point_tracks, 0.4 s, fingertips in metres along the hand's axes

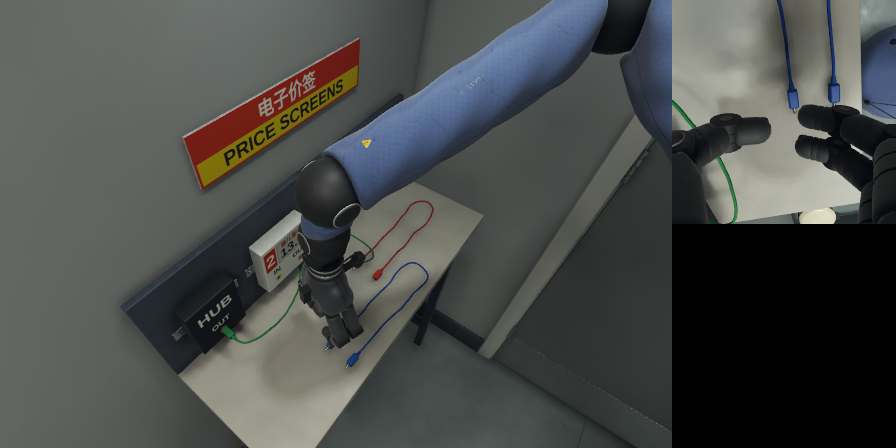R -18 193 757, 0 68 73, 59 59 -55, 21, tips 0 -23 158, 15 21 160, -15 21 160. Camera 1597, 0 -67 -75
0: (325.0, 286.6, 0.669)
1: (320.2, 312.9, 0.769)
2: (332.2, 328.2, 0.746)
3 thumb: (0.000, -0.023, 0.158)
4 index: (0.015, 0.021, 0.160)
5 middle: (-0.015, 0.021, 0.160)

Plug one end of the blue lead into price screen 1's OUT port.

0: (337.6, 291.6, 0.690)
1: (330.2, 317.9, 0.787)
2: (345.6, 329.8, 0.769)
5 middle: (-0.015, 0.022, 0.160)
